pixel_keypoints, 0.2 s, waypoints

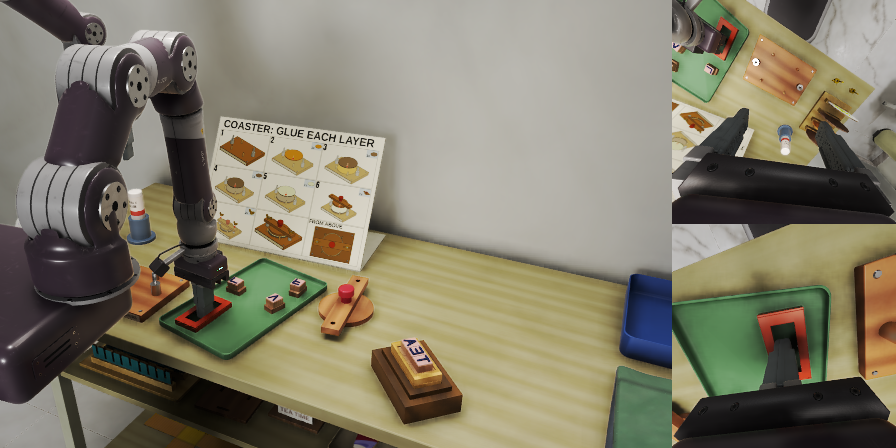R -255 167 1225, -1 90 44, -85 -24 47, 0. L -452 -141 1216, -1 90 44, -99 -6 11, 94. Base. Camera 715, 1 -90 -44

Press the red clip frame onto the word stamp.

R366545497375629497367624497 L257298500 B500500500
